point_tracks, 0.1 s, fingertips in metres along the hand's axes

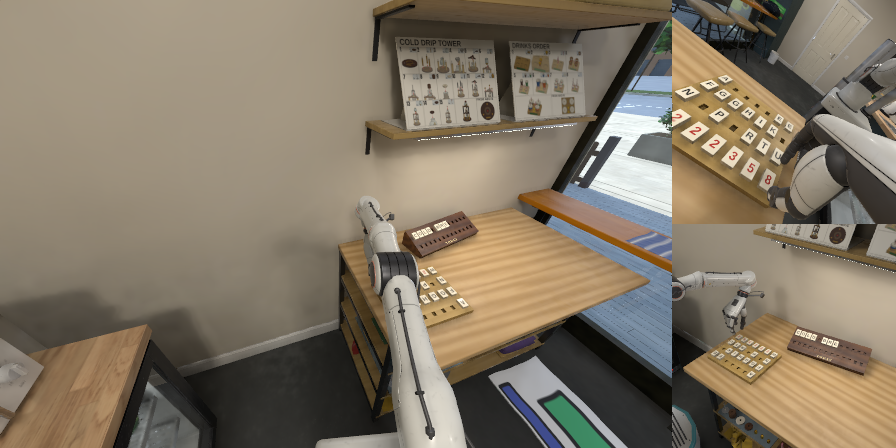R 190 218 960, 1 83 55, 33 52 -79, 25, tips 21 34 177, 22 99 178, 9 61 105, -14 57 94, -30 56 84. Base. Camera 805, 0 -82 -57
0: (383.7, 253.3, 0.894)
1: (378.0, 271.6, 0.978)
2: (383.3, 279.2, 0.942)
3 thumb: (0.021, 0.034, 0.177)
4 index: (0.022, 0.099, 0.178)
5 middle: (0.009, 0.061, 0.105)
6 ring: (-0.014, 0.057, 0.094)
7 little: (-0.030, 0.056, 0.084)
base: (0.000, 0.000, 0.000)

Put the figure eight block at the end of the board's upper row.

0: (384.8, 256.0, 0.905)
1: (379.1, 273.8, 0.989)
2: (384.3, 281.3, 0.953)
3 thumb: (0.022, 0.034, 0.177)
4 index: (0.022, 0.098, 0.178)
5 middle: (0.009, 0.062, 0.105)
6 ring: (-0.014, 0.057, 0.093)
7 little: (-0.030, 0.056, 0.083)
